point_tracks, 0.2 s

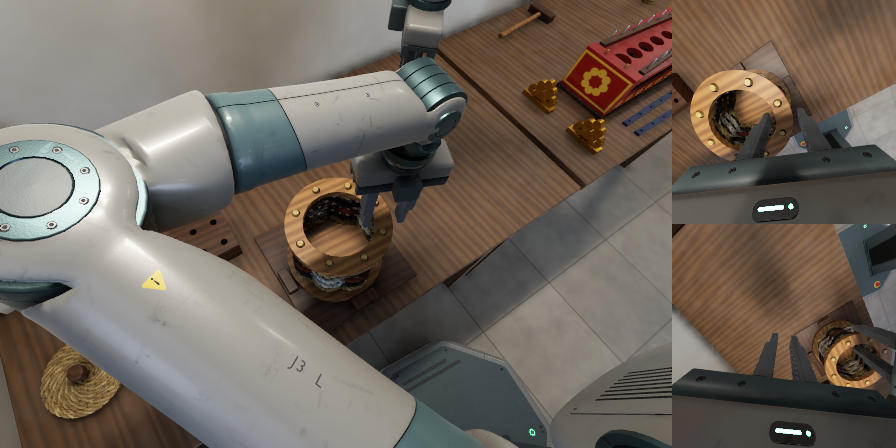R 113 -227 633, -5 45 89, -15 88 -45, 22. L 80 -14 622, -5 45 89, 98 -13 13, 50. Base. Camera 701, 5 -45 -89
0: (417.7, 28.3, 0.526)
1: (400.9, 83.8, 0.643)
2: (399.3, 101.2, 0.624)
10: (396.2, 174.9, 0.515)
11: (401.5, 212.3, 0.626)
12: (362.0, 217.7, 0.617)
base: (0.000, 0.000, 0.000)

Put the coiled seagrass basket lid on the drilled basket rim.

0: (417.8, 28.3, 0.526)
1: (401.0, 83.8, 0.643)
2: (399.3, 101.2, 0.623)
10: (392.0, 168.4, 0.493)
11: (396.8, 208.5, 0.604)
12: (358.7, 213.6, 0.596)
